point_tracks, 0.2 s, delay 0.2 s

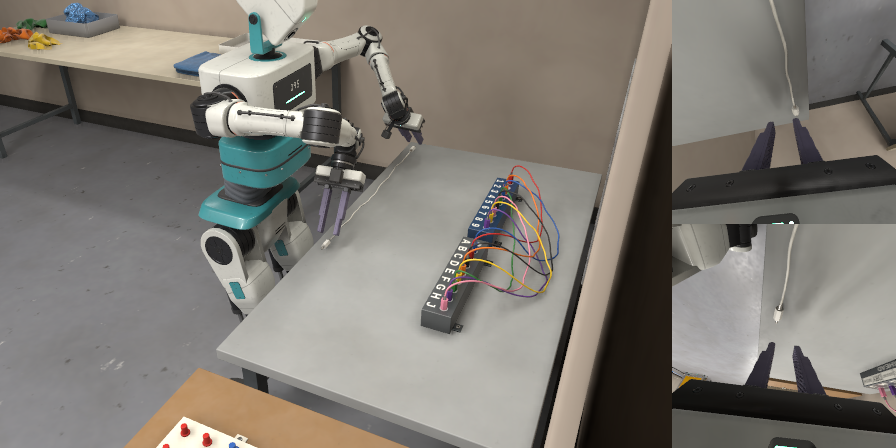R -19 15 1606, -21 97 -10, 94 17 -30, 34. L 277 -299 2110, 37 32 87, -85 -27 46, 34. Base. Camera 923, -2 -85 -52
0: (337.3, 185.3, 1.619)
1: (318.6, 226.8, 1.614)
2: (337.3, 230.3, 1.598)
10: (404.3, 122.2, 2.005)
11: (406.7, 136.4, 2.122)
12: (420.5, 139.5, 2.097)
base: (0.000, 0.000, 0.000)

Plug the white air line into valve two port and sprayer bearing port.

0: (337.7, 188.5, 1.659)
1: (317.6, 228.1, 1.658)
2: (335.1, 232.3, 1.638)
10: (404.3, 124.9, 2.055)
11: (405.1, 137.7, 2.174)
12: (419.1, 140.2, 2.153)
